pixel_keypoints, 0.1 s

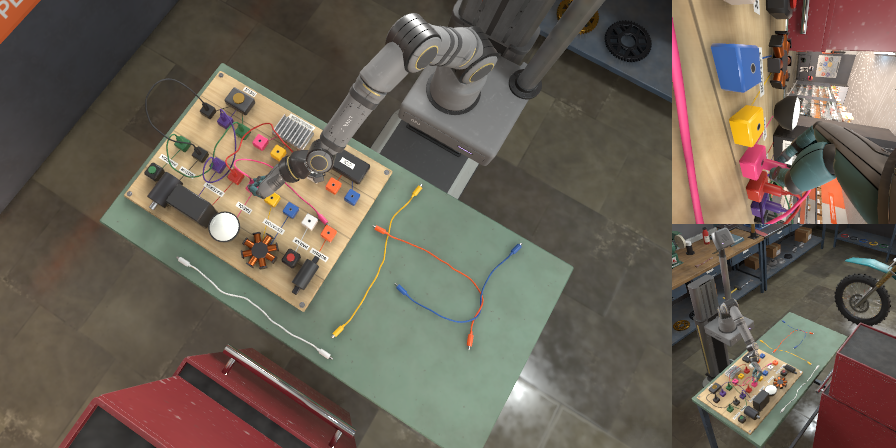R -210 -104 1171, -66 -19 73, -56 77 -31, 0, tips 13 32 103, 13 50 106, 6 38 52. Base. Camera 1159, 0 -24 -97

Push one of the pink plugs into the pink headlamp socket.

R441456505421436507415443507t507527486i507468482m500500500 B500500500
